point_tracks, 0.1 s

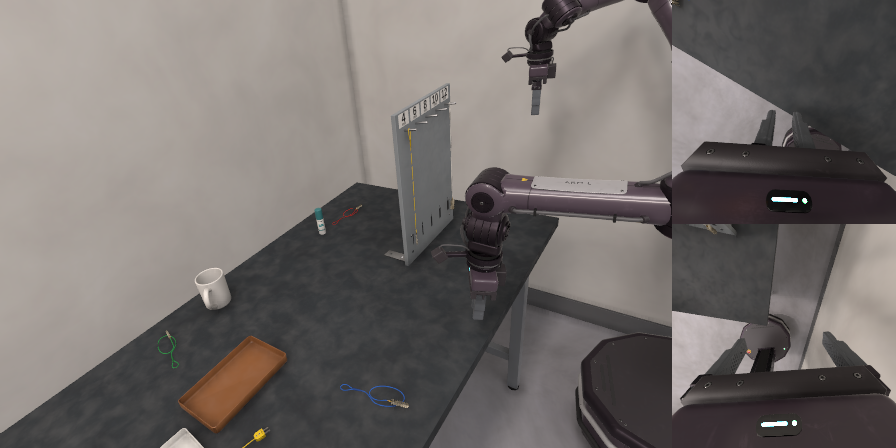R 602 -359 1240, 16 86 49, 40 -51 76, 110. L 305 183 889, 9 86 51, 19 -52 83, 24. Base. Camera 736, -16 -86 -49
0: (538.1, 61.9, 1.181)
1: (534.2, 110.2, 1.191)
2: (535.5, 97.6, 1.290)
10: (481.6, 262.9, 0.828)
11: (475.6, 300.9, 0.907)
12: (477.4, 314.8, 0.871)
base: (0.000, 0.000, 0.000)

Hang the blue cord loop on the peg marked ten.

0: (538.0, 62.1, 1.182)
1: (534.2, 110.4, 1.191)
2: (535.5, 97.8, 1.290)
10: (478.2, 266.9, 0.834)
11: (476.0, 304.6, 0.912)
12: (478.2, 318.6, 0.875)
